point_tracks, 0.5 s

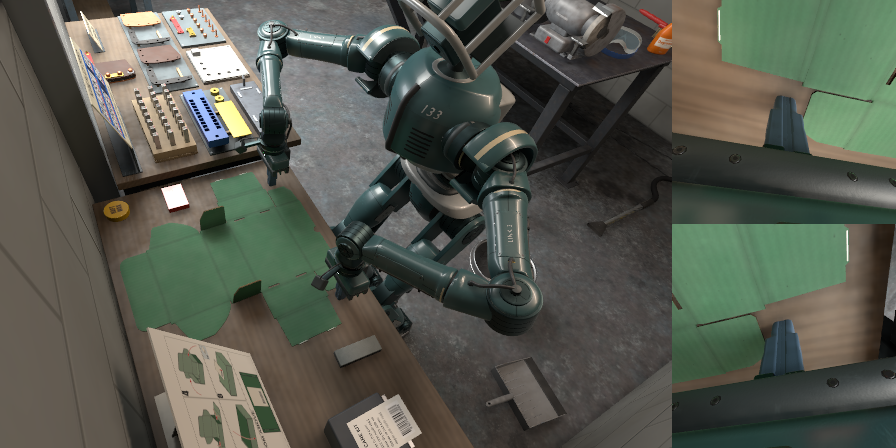R -182 -122 1187, -14 63 76, -47 -72 51, 0. L 12 164 984, -13 63 76, -48 -71 51, 0. Base. Camera 1647, 13 -63 -77
0: (272.0, 147.4, 1.095)
1: (272.3, 182.3, 1.182)
2: (269.5, 177.6, 1.192)
10: (347.6, 264.4, 0.892)
11: (337.8, 289.4, 0.989)
12: (342.0, 296.2, 0.979)
base: (0.000, 0.000, 0.000)

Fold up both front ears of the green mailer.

0: (275.9, 152.8, 1.084)
1: (275.9, 187.6, 1.170)
2: (273.0, 182.9, 1.181)
10: (343.7, 256.7, 0.904)
11: (334.6, 282.1, 1.001)
12: (338.7, 288.8, 0.990)
